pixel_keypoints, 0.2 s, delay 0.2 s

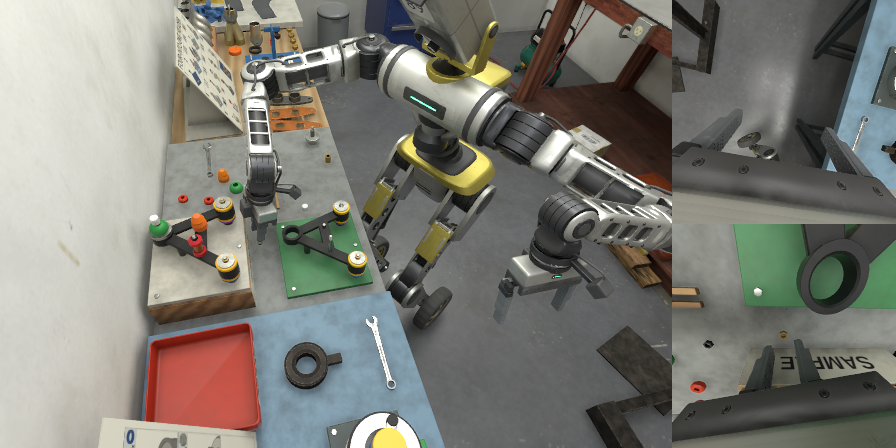R -201 19 989, -18 68 71, 46 70 -55, 29. L 353 156 698, 3 80 59, -97 16 -17, 110. Base. Camera 836, 3 -63 -78

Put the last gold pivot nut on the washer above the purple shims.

R426470518422508519425529517 L711553500 B500500500
